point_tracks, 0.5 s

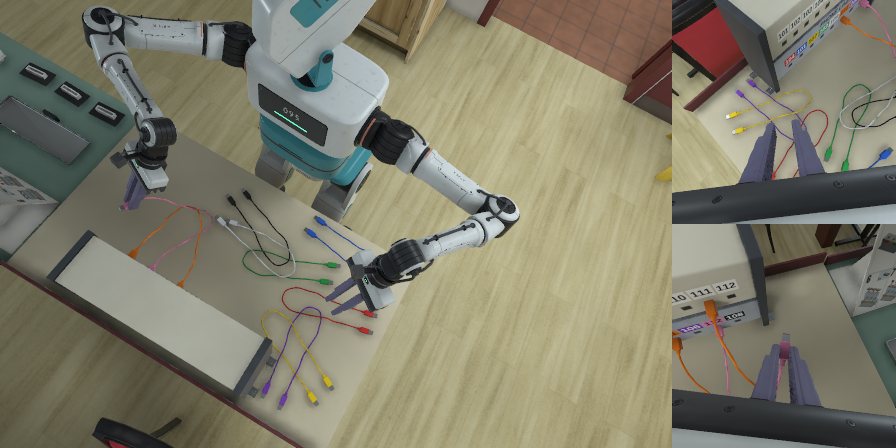R -530 -58 1159, -53 56 64, -55 -80 24, 14. L -3 194 1084, -57 49 66, -40 -87 30, 24. Base. Camera 2099, 13 -37 -92
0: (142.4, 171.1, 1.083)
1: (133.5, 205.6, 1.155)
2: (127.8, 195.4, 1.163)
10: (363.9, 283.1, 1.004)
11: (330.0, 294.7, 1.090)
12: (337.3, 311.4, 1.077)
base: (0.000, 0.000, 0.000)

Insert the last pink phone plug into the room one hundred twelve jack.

0: (134.4, 193.8, 1.063)
1: (133.5, 231.2, 1.134)
2: (126.9, 227.3, 1.136)
10: (364.0, 283.2, 1.004)
11: (330.0, 294.8, 1.090)
12: (337.4, 311.6, 1.077)
